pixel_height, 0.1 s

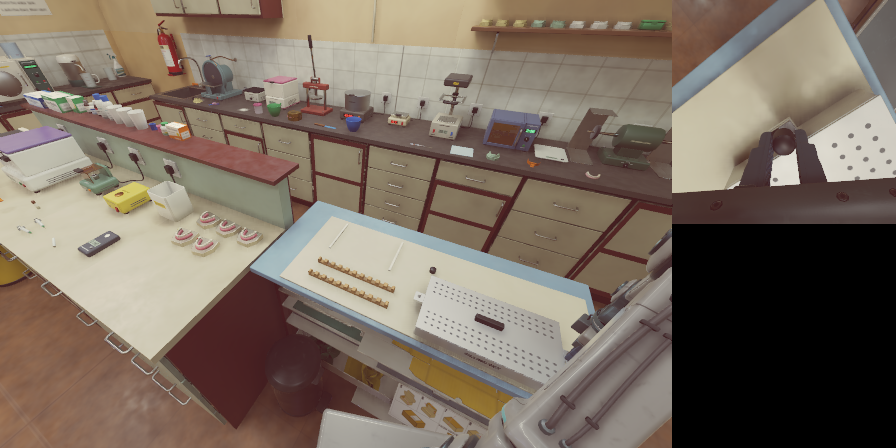R 587 657 284, 0 100 0, -85 0 -53, 21. Base. Camera 724, 0 64 77, 100 0 0

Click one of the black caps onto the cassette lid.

R574354067500500500515 B500500500
